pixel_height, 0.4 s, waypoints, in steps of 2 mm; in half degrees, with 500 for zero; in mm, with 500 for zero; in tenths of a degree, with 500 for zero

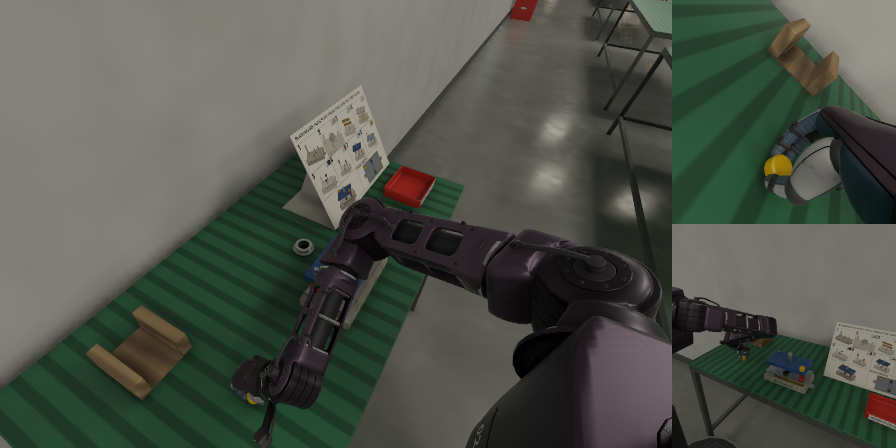R -123 681 226, 0 100 0, -88 0 48, 17, tips 13 24 104, 20 53 105, 6 55 105, -9 36 47, -18 35 43. Base. Camera 1493, 4 69 72, 100 -5 0

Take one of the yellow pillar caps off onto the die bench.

R252395406500500500502t500498500i500502500m500502500r500500500l500500500
